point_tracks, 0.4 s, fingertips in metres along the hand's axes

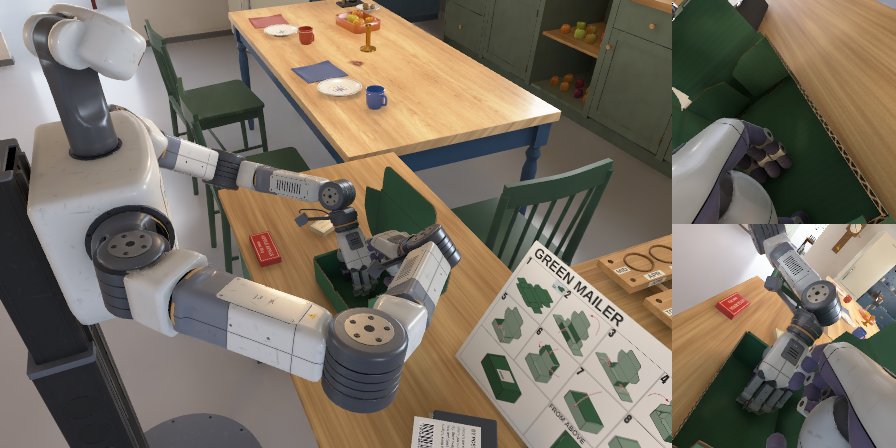R 92 101 1122, -9 65 76, -43 -71 56, 28, tips 16 17 107, 16 77 107, 6 44 75, -10 40 66, -21 39 60. L 40 146 1309, 2 80 60, -44 -53 73, 43, tips 15 -18 123, 21 -77 125, 4 -76 125, -12 -77 121, -28 -79 110. Base. Camera 1700, -2 -80 -60
0: (388.7, 235.5, 1.031)
1: (384.9, 280.8, 1.109)
2: (373.9, 263.1, 1.136)
3 thumb: (0.016, 0.017, 0.107)
4 index: (0.016, 0.077, 0.107)
5 middle: (0.006, 0.044, 0.075)
6 ring: (-0.010, 0.040, 0.066)
7 little: (-0.021, 0.039, 0.060)
10: (351.1, 244.9, 1.237)
11: (345.4, 275.6, 1.332)
12: (357.5, 291.6, 1.286)
13 thumb: (0.015, -0.018, 0.123)
14 index: (0.021, -0.077, 0.125)
15 middle: (0.004, -0.076, 0.125)
16 ring: (-0.012, -0.077, 0.121)
17 little: (-0.028, -0.079, 0.110)
base: (0.000, 0.000, 0.000)

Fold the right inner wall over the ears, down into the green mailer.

0: (419.9, 256.7, 0.947)
1: (414.8, 306.1, 1.020)
2: (401.9, 287.0, 1.049)
4 index: (0.017, 0.077, 0.107)
6 ring: (-0.010, 0.040, 0.065)
10: (350.7, 248.3, 1.244)
11: (345.0, 278.7, 1.338)
12: (356.3, 294.0, 1.295)
13 thumb: (0.015, -0.020, 0.124)
14 index: (0.021, -0.075, 0.125)
